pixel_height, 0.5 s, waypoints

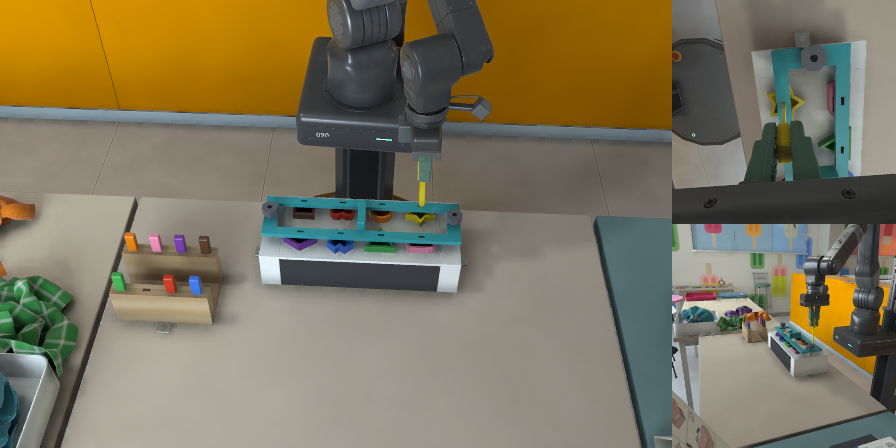R 150 931 969, 6 100 0, -7 0 -100, 11. Base. Camera 1125, 0 74 67, 100 0 0

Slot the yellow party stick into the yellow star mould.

R422189146500500500497 B500500500
